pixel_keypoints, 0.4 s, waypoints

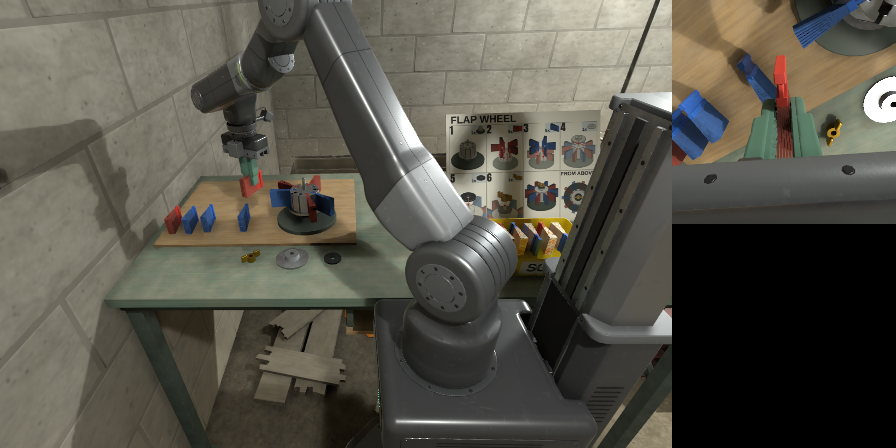R -222 -116 942, 3 84 54, 88 24 -42, 11. Base. Camera 558, -3 -84 -54

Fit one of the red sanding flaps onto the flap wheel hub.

R441360489444426490448429489 B500500500
